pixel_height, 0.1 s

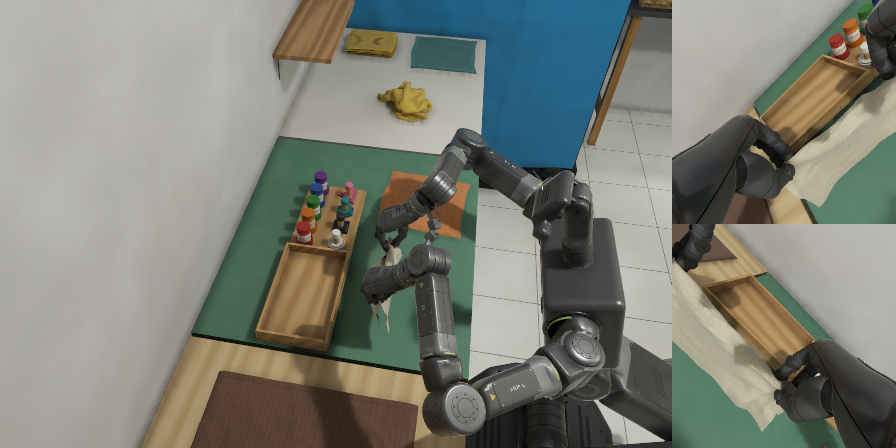R 134 1179 1088, -2 100 0, -100 -2 0, 0, tips 15 44 122, 25 53 124, 1 53 125, -11 43 56, -22 41 51. L 93 1150 890, -2 100 0, 93 2 -37, 0, tips 17 -43 122, 23 -56 125, 6 -53 124, -10 -43 56, -22 -42 51. Base. Camera 1327, -1 71 71, 100 1 0

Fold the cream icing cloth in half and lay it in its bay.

R380244148501500504500t504524487i495487494m504486492r500500500l500500500 L369296177501500504500t502475487i497514494m499511494r500500500l500500500 B500500500
